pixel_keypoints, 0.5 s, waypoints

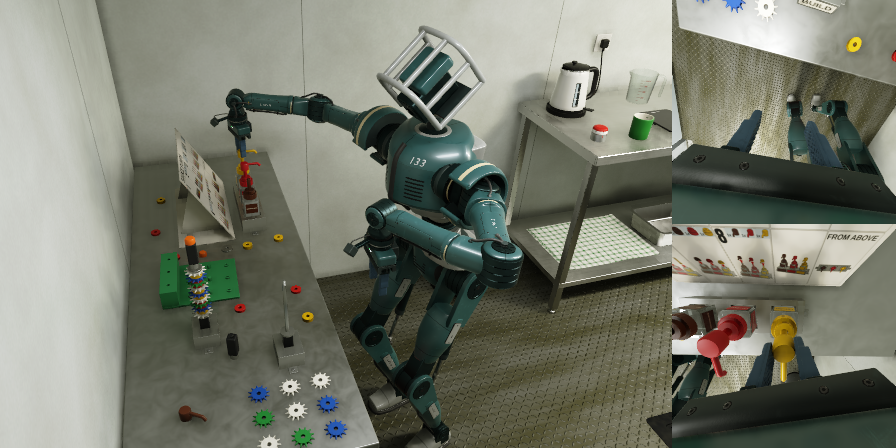R -354 -270 2114, 0 82 57, -50 -49 71, 28. L 108 149 1448, 0 83 56, -27 -54 80, 60. Base. Camera 1157, 0 -83 -56

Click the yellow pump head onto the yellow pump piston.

R402348501407395503403389499 L543529500536571500546600500
